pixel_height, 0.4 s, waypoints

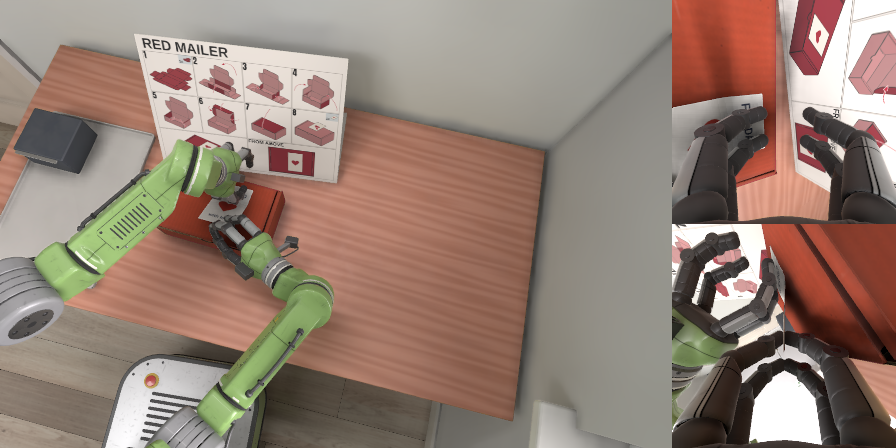R -224 861 258, -74 23 64, -14 87 -48, 0, tips 19 -4 146, 18 5 146, -18 5 146, -18 -5 146. L -206 885 382, 10 93 36, 26 -37 89, 39, tips 19 28 146, 18 -27 146, -18 -26 146, -18 28 147. Base. Camera 981, 1 96 29, 100 -1 0

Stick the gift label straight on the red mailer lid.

R222225117t500524486i500467476m500466475r500535475 L236180087500500500502t500500500i500498501m500497500r500500499 B500500500
